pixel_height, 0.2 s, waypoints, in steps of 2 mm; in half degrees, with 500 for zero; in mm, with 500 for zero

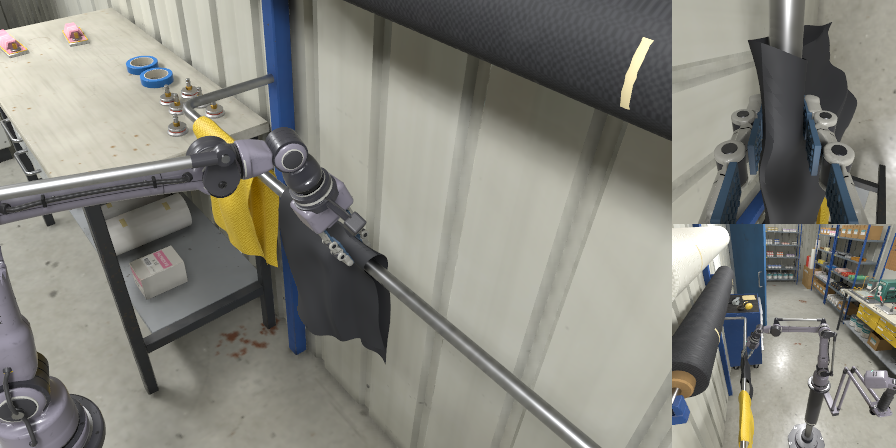R 27 634 719, 40 90 18, -72 43 -55, 26. Camera 1753, 0 63 78, 100 0 0

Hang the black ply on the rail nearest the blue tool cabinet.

R350243564501499500474
